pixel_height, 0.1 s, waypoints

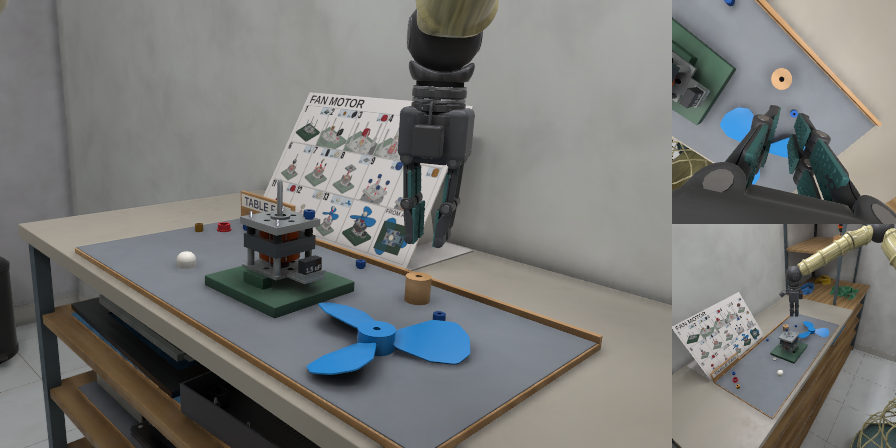R 123 193 732, 0 100 0, 93 0 -37, 22. Camera 326, 1 26 97, 100 -3 0

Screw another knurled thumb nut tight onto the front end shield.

R439249107500490500500
